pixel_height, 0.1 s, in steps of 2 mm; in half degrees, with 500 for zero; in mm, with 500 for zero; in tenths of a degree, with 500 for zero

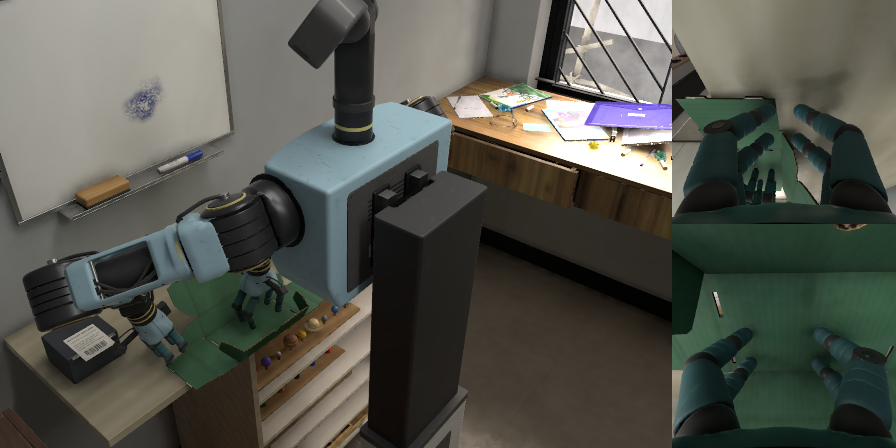R -185 997 1139, -3 100 3, -66 0 -75, 63, tips 19 -40 131, 19 39 131, -19 40 131, -19 -40 131. L -369 987 1003, 21 95 22, -74 1 67, 18, tips 19 17 130, 19 -16 130, -19 -19 130, -19 17 130. Base. Camera 1865, 0 55 84, 100 0 0

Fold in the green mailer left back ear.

R260313430500500501504t500500501i500503501m500500500r500500500 L177338439503499499506t500502501i500496501m500499501r500503501 B500500500
